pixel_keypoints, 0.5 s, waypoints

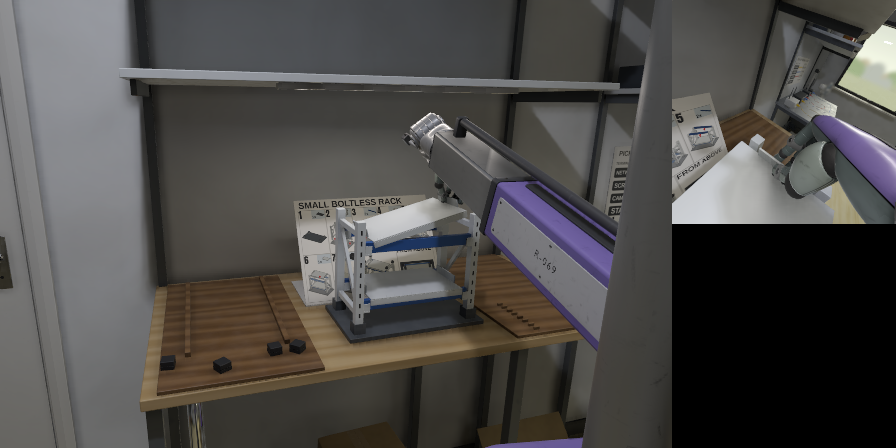R 280 -66 1203, -6 83 56, 87 -24 44, 0, tips 17 43 121, 23 56 121, 2 53 122, -12 50 118, -28 53 107. Base. Camera 544, 1 -97 -25

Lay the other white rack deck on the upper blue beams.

R614426503606488510614482510t505538473i497482492m504486492r501495498l500500500 B500500500
